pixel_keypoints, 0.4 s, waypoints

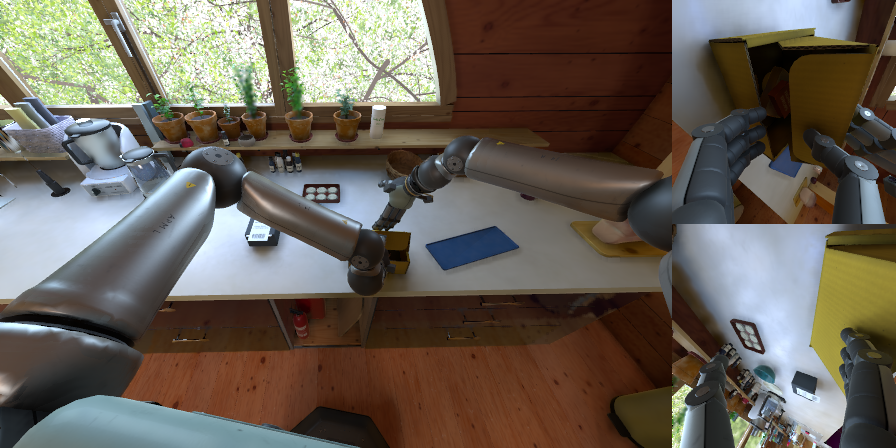R 148 -60 741, -35 25 90, -5 96 -29, 126, tips 0 -76 145, 23 72 148, 0 74 147, -23 74 146. L 132 91 695, 30 -7 95, 20 -97 -14, 43, tips 0 31 144, 23 -29 147, 0 -29 147, -23 -29 147. Base. Head 9 45. Camera 667, 0 -71 -71

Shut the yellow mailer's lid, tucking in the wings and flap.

R568454501545443501545506501t500500500i500508496r500500501 L536556501545529503539563499t500500501i500500500m500500500r500500500 B500499500
